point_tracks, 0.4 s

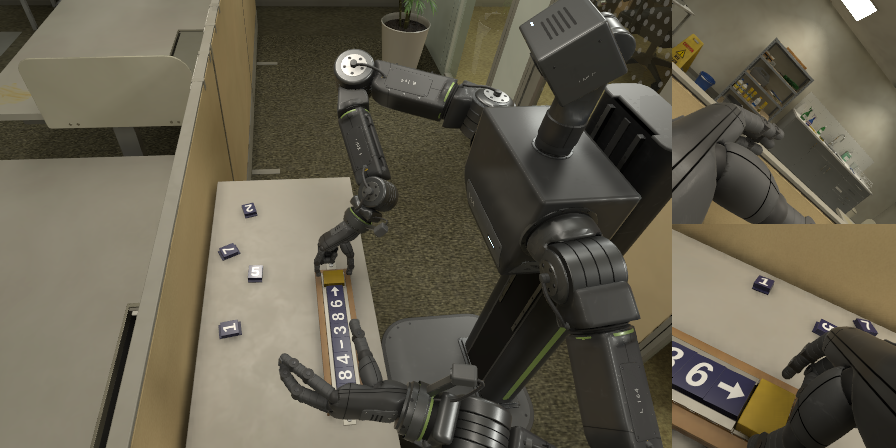R -5 106 981, 0 90 43, -99 4 -10, 37, tips 13 5 105, 12 73 106, 5 37 62, -9 33 54, -18 33 49. L -17 147 534, -54 -65 53, 84 -34 43, 81, tips 13 10 103, 18 -89 104, 3 -89 105, -11 -90 102, -24 -88 86. Base. Camera 829, 4 -68 -73
0: (332.5, 221.9, 0.929)
1: (345.2, 269.6, 0.984)
2: (319.9, 271.0, 0.978)
3: (0.013, 0.005, 0.105)
4: (0.012, 0.073, 0.106)
5: (0.005, 0.037, 0.062)
6: (-0.009, 0.033, 0.054)
7: (-0.018, 0.033, 0.049)
10: (379.6, 432.3, 0.470)
11: (354.9, 325.1, 0.556)
12: (284.7, 362.9, 0.513)
13: (0.013, 0.010, 0.103)
14: (0.018, -0.089, 0.104)
15: (0.003, -0.089, 0.105)
16: (-0.011, -0.090, 0.102)
17: (-0.024, -0.088, 0.086)
base: (0.000, 0.000, 0.000)

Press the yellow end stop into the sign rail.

0: (331.7, 221.0, 0.926)
1: (344.4, 268.9, 0.981)
2: (319.1, 270.3, 0.975)
3: (0.015, 0.006, 0.105)
4: (0.012, 0.075, 0.106)
6: (-0.009, 0.034, 0.055)
10: (379.4, 432.5, 0.470)
11: (354.7, 325.2, 0.556)
12: (284.6, 363.0, 0.513)
